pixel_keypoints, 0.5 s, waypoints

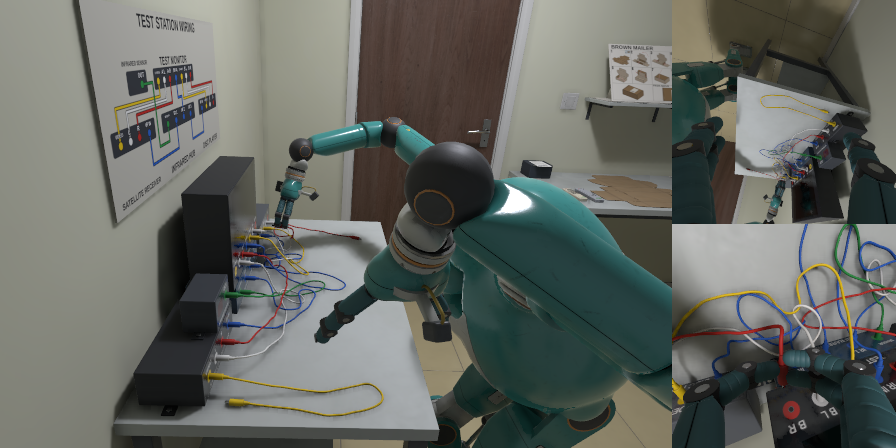R -161 10 1263, -26 96 12, -5 11 -99, 4, tips 0 -13 130, 12 7 131, -12 9 132. L 58 126 522, -15 67 73, -96 6 -26, 126, tips 0 75 145, 12 -74 147, -12 -74 147. Base. Camera 613, 4 -92 -38

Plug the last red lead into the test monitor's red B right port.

R445446500436503495436504502t500511493i500492496m500490494 L572564500 B500500500
